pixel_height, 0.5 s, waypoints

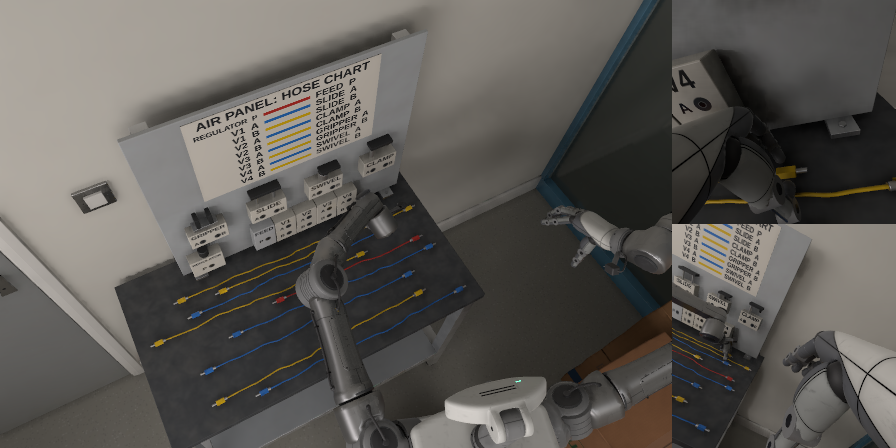R 578 1201 653, -27 96 12, -42 -23 88, 104, tips 9 -10 133, 25 112 135, 6 113 135, -11 113 131. L 157 1594 953, 26 94 22, 69 -2 -73, 14, tips 16 -29 121, 18 -72 123, 7 -47 81, -11 -43 71. Base. Camera 1598, 2 87 50, 100 -2 0

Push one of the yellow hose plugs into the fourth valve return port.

R560241396i500500500m500500500r500500500 L371216000500500500496t500501501i501508500m500500499r500500500 B500500500
